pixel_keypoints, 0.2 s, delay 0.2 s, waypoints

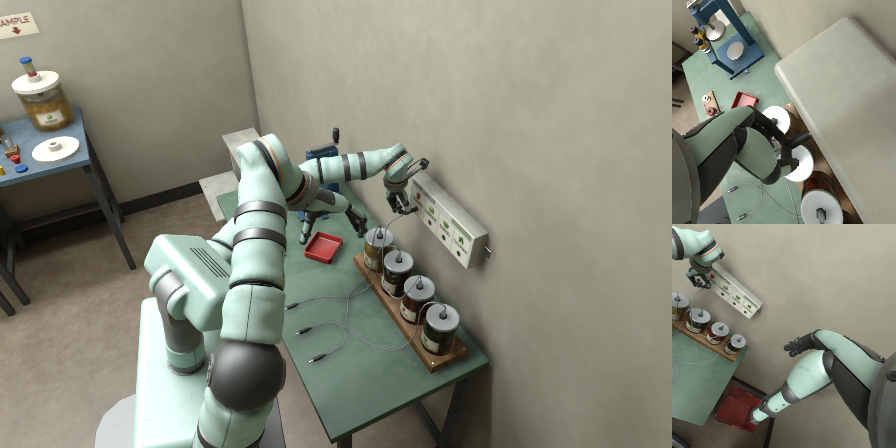R -8 18 840, 2 73 68, 97 -18 16, 81, tips 13 -10 103, 18 89 104, 3 90 105. L 198 -24 1367, 46 84 28, 46 4 -89, 0, tips 13 -31 90, 16 -44 92, 6 -37 54. Base. Camera 1981, -2 -73 -68

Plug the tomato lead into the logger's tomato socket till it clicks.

R493432500 L555430503576484500570484506t503486492i503514490m500500500 B500500500
